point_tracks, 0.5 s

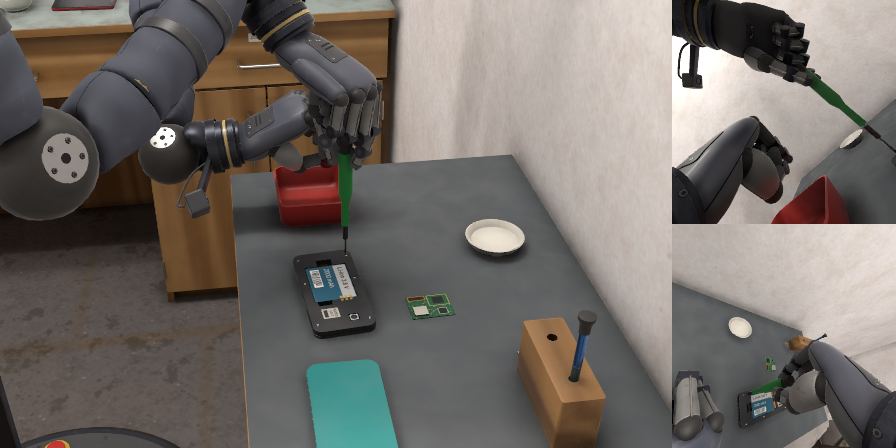R 10 -74 950, 1 90 43, 90 18 -40, 3, tips 15 34 124, 16 59 125, 6 45 63, -10 43 56, -22 42 50. L 19 -87 1079, 85 30 43, -50 68 53, 0, tips 21 -44 80, 18 -48 125, 6 -43 74, -10 -40 67, -22 -39 60. Base. Camera 1489, -1 -83 -56
0: (343.7, 44.6, 0.899)
1: (334.9, 152.9, 0.955)
2: (353.8, 156.0, 0.946)
3: (0.015, 0.034, 0.124)
4: (0.016, 0.059, 0.125)
5: (0.006, 0.045, 0.063)
6: (-0.010, 0.043, 0.056)
7: (-0.022, 0.042, 0.050)
10: (263.8, 117.6, 1.028)
11: (346.5, 157.6, 1.084)
12: (354.9, 145.8, 1.073)
13: (0.021, -0.044, 0.080)
14: (0.018, -0.048, 0.125)
15: (0.006, -0.043, 0.074)
16: (-0.010, -0.040, 0.067)
17: (-0.022, -0.039, 0.060)
base: (0.000, 0.000, 0.000)

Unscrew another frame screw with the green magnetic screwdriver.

0: (344.5, 48.0, 0.901)
1: (336.5, 156.0, 0.956)
2: (353.2, 158.9, 0.948)
3: (0.017, 0.052, 0.118)
4: (0.019, 0.040, 0.118)
6: (-0.011, 0.042, 0.056)
10: (263.9, 117.9, 1.028)
11: (346.6, 157.9, 1.084)
12: (354.9, 146.1, 1.073)
14: (0.017, -0.048, 0.124)
15: (0.006, -0.043, 0.075)
